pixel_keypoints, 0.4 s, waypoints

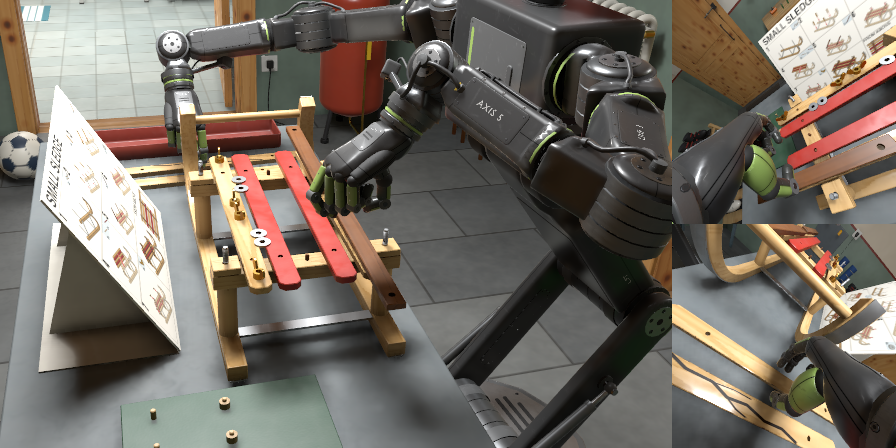R -289 -137 1549, -4 87 50, 33 48 -81, 37, tips 15 21 124, 24 73 125, 7 73 125, -10 40 66, -21 39 60. L 19 -9 1013, -3 87 49, 93 -15 32, 21, tips 17 -22 106, 17 -72 108, 6 -44 74, -10 -40 66, -21 -40 59. Base. Camera 703, 4 -87 -49

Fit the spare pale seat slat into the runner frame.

R358346505359419503364435506t500500500i500500500m500500500r500500500l499500500 L517365500529485500498492499t500501501i500500500m500500500r500500500l500500500 B500500500
